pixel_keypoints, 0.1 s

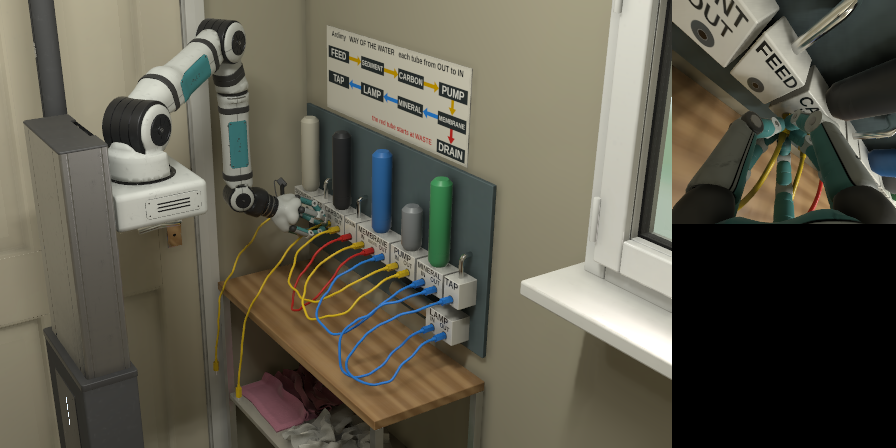R -42 0 2514, 82 29 49, 39 35 -85, 9, tips 0 -11 145, 13 -4 146, 7 10 145, -9 11 145, -12 -5 146. Base. Camera 1956, -1 -93 -38

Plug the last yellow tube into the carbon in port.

R450478502484493506492503499t500528477i461513462m478468463r524467464l540514461
